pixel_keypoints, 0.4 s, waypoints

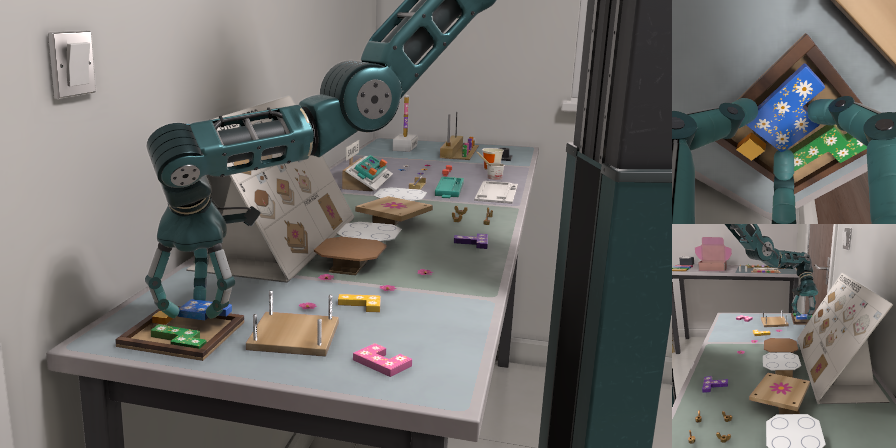R -203 114 1074, -2 96 29, -1 29 -96, 47, tips 0 -33 152, 26 15 152, -28 16 152. Base. Camera 449, 1 -96 -28

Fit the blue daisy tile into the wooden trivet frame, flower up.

R358503501365609496357631509t500514495i485492494m516487492 B500500500
